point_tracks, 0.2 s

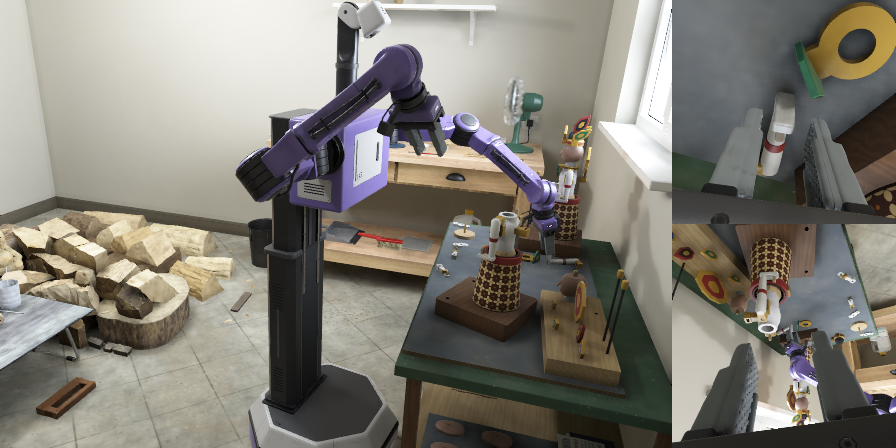R 200 -162 1141, 41 63 66, -79 -12 61, 41. L 717 82 1818, 26 88 39, -2 -40 91, 33. Base. Camera 750, 3 -94 -34
0: (411.6, 102.8, 1.062)
1: (442.4, 147.3, 1.122)
2: (416.7, 146.2, 1.160)
10: (543.1, 215.7, 1.770)
11: (543.9, 243.8, 1.842)
12: (549.8, 250.7, 1.793)
base: (0.000, 0.000, 0.000)

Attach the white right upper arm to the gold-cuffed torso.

0: (411.8, 102.7, 1.062)
1: (442.6, 147.3, 1.123)
2: (416.9, 146.2, 1.160)
10: (543.9, 222.8, 1.781)
11: (544.8, 250.4, 1.852)
12: (550.7, 257.5, 1.804)
base: (0.000, 0.000, 0.001)
